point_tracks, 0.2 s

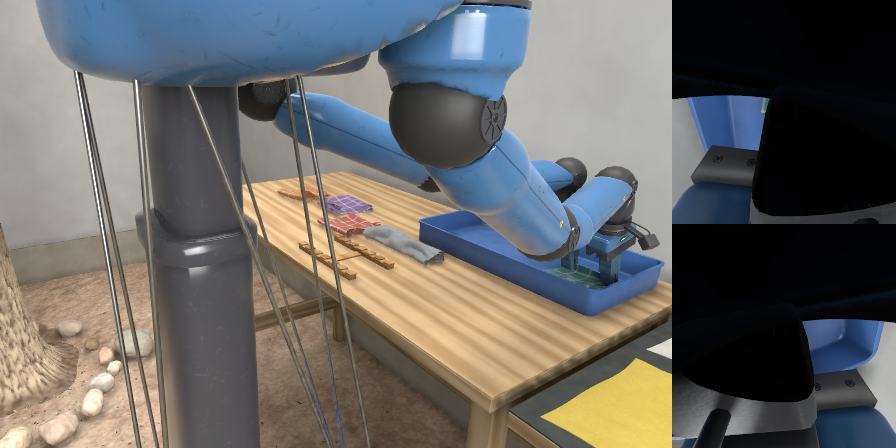R 596 117 1076, 20 87 45, 84 -39 37, 2. L 549 90 1157, 22 88 43, -84 39 -37, 4. Base. Camera 478, 1 -95 -32
0: (610.7, 228.9, 1.021)
1: (604.6, 278.5, 1.071)
2: (611.1, 274.1, 1.080)
10: (567.6, 216.0, 1.106)
11: (565.1, 263.3, 1.152)
12: (572.0, 258.9, 1.161)
base: (0.000, 0.000, 0.000)

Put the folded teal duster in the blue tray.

0: (611.6, 228.6, 1.023)
1: (603.9, 279.5, 1.071)
2: (614.8, 272.0, 1.085)
10: (568.2, 215.6, 1.108)
11: (564.0, 264.0, 1.153)
12: (575.1, 256.8, 1.167)
